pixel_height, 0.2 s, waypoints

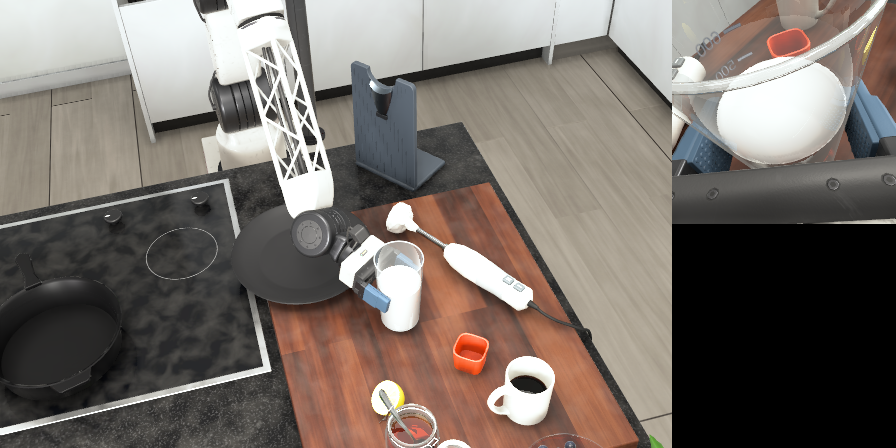R 38 1154 1017, 75 21 -62, -64 0 -77, 83. Camera 1283, -5 69 72, 100 7 0

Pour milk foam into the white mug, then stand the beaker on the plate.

R400276159500500500481
